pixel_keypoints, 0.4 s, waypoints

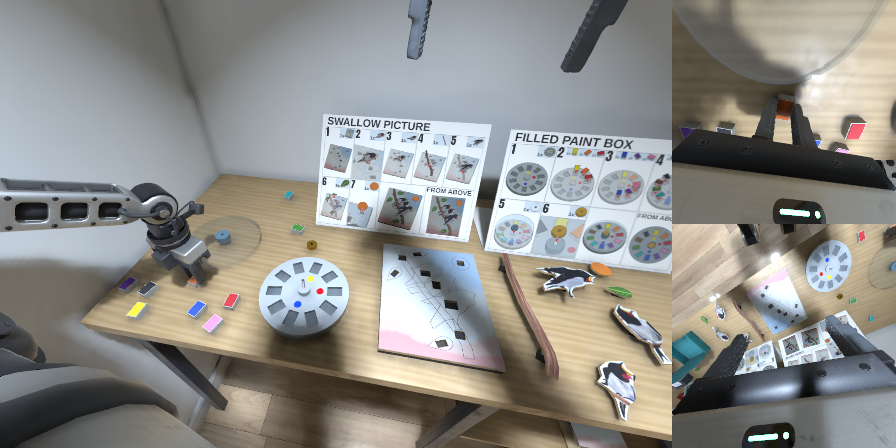R 127 -146 214, 0 74 67, -91 -28 31, 110. L -322 120 597, 0 74 67, 91 28 -31, 21. Base. Head 25 42. Camera 510, 0 -74 -67

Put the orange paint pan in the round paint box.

L334492431360557445354552436 B500500500
